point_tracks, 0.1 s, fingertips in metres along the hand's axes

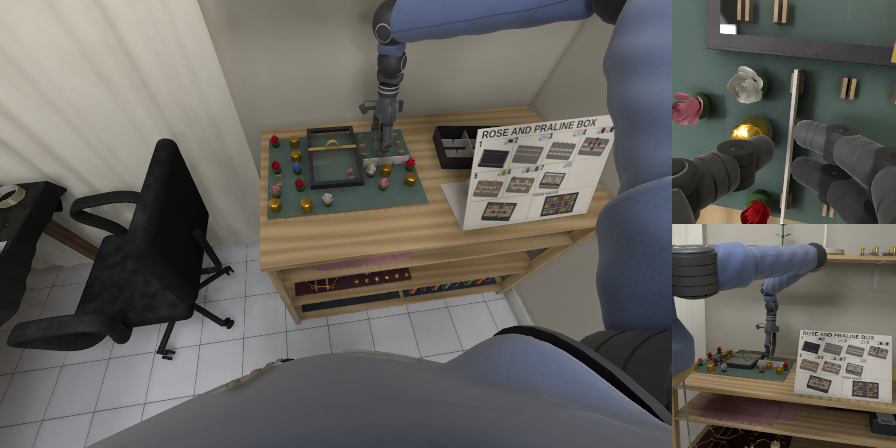R 156 -262 918, 3 67 74, -14 -73 67, 13, tips 0 -18 176, 15 17 178, -15 17 178. Base. Head -6 57. Camera 717, 0 -55 -84
0: (384.7, 111.7, 0.829)
1: (382.0, 148.8, 0.907)
2: (379.5, 143.6, 0.929)
3 thumb: (0.000, -0.018, 0.176)
4 index: (0.015, 0.017, 0.178)
5 middle: (-0.015, 0.017, 0.178)
base: (0.000, 0.000, 0.000)
head: (-0.103, 0.988)

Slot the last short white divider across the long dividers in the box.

0: (387.0, 111.9, 0.831)
1: (384.2, 148.9, 0.908)
2: (381.6, 143.7, 0.931)
head: (-0.101, 0.988)
